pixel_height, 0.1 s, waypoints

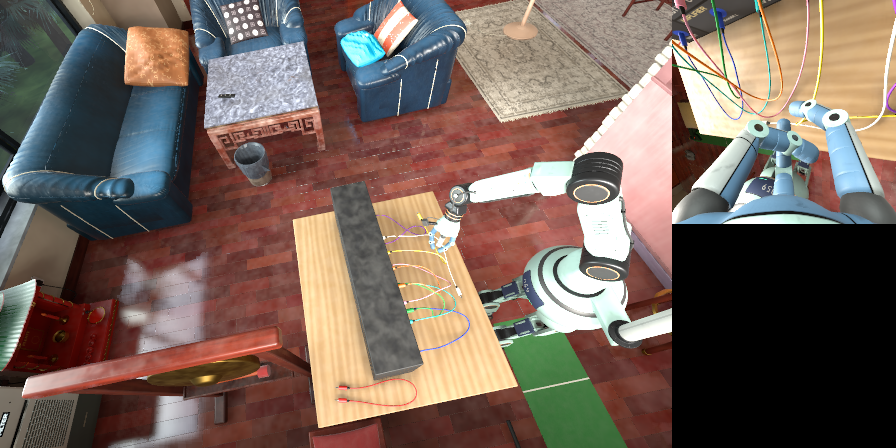R 294 1094 516, -27 88 -39, 43 47 77, 23, tips 0 28 103, 13 8 147, -13 7 147. Base. Camera 1254, -8 86 51, 100 9 0

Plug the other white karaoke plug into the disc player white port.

R446258134497464498501t500500500i500500500m500500500 B500500500
